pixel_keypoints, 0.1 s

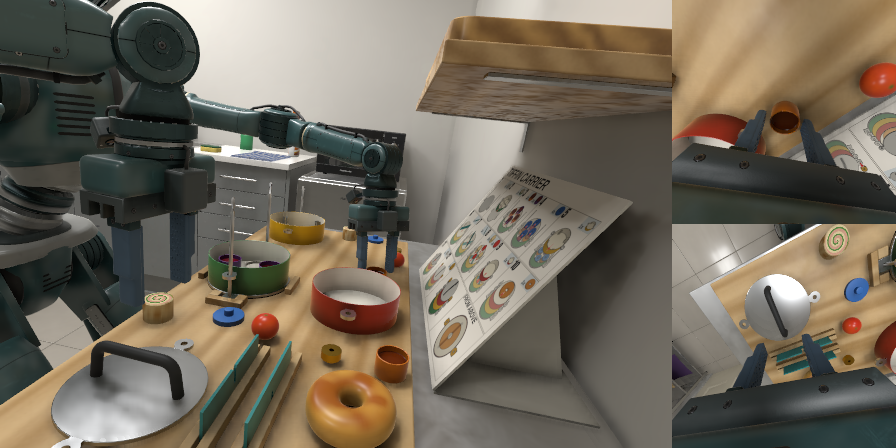R -174 55 363, -11 96 26, 35 -21 91, 50. L 79 84 730, -5 99 12, 93 0 36, 49. Base. Camera 1127, 11 -96 -26

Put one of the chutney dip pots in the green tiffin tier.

R320397500 L541477503553566502523568503 B500500500
